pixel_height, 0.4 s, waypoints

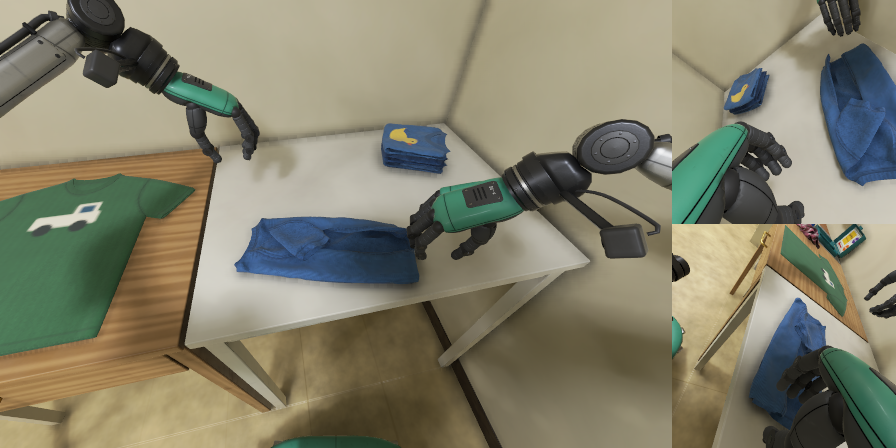R 167 330 242, -2 100 8, -100 -2 9, 40, tips 15 20 124, 21 74 125, 4 74 125, -13 75 122, -28 76 109. L -192 258 411, 1 100 0, -96 1 -29, 37, tips 15 -21 124, 21 -73 125, 4 -73 125, -13 -73 122, -28 -76 109. Base. Head 0 34. Camera 407, 0 74 68, 100 0 0

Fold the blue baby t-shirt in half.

R452257065507501522501t500500500i500500500m500500500r500500500l500500500 L315177110499524501503t500501500i500499500m500499500r500499500l500499500 B500500500
